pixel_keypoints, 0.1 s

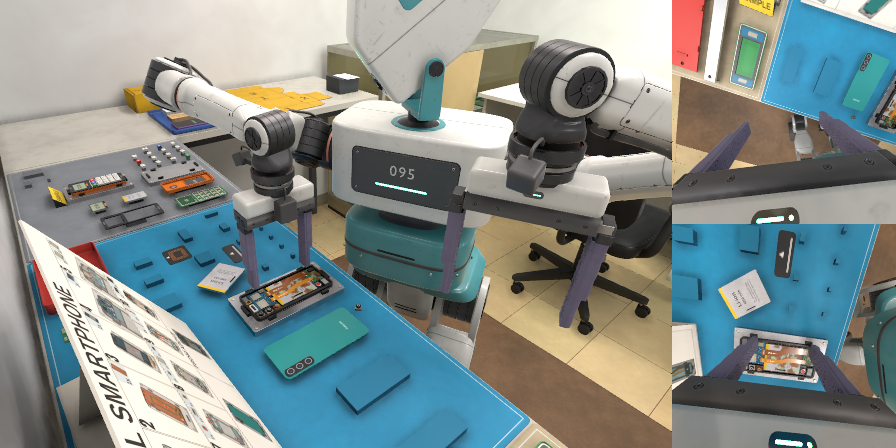R -103 83 771, -1 85 52, 79 -31 52, 97. L 207 89 516, -1 86 52, -90 -23 37, 128. Base. Camera 514, 0 -86 -52

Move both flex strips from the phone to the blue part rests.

R447489482423594482478557483 L689480500 B500500500
